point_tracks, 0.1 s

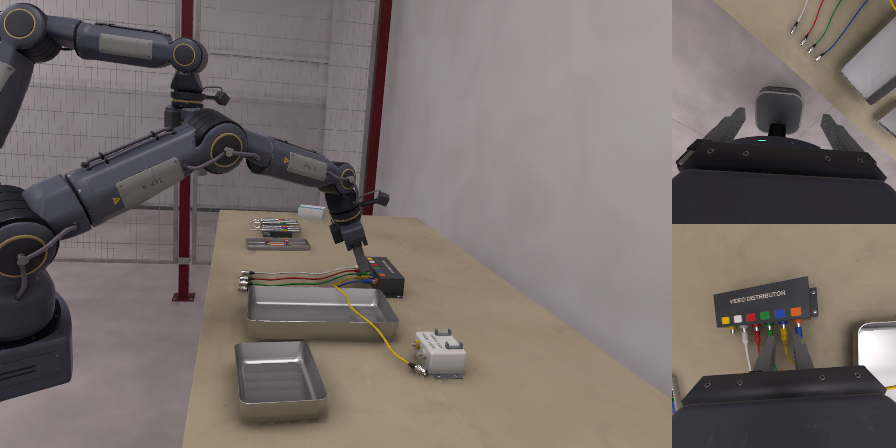R 60 90 1262, 28 85 45, 15 43 -89, 24. L -316 -124 1158, -8 97 22, 69 22 -69, 110. Camera 434, 8 -97 -23
0: (347.1, 218.0, 1.207)
1: (359.2, 257.5, 1.281)
2: (362.8, 266.9, 1.242)
10: (186.8, 106.9, 1.131)
11: (201.7, 169.1, 1.113)
12: (171.1, 160.4, 1.203)

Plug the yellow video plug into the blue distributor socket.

0: (340.3, 202.3, 1.189)
1: (352.1, 241.2, 1.272)
2: (357.3, 254.8, 1.214)
10: (186.5, 106.8, 1.131)
11: (201.5, 169.0, 1.113)
12: (170.9, 160.3, 1.203)
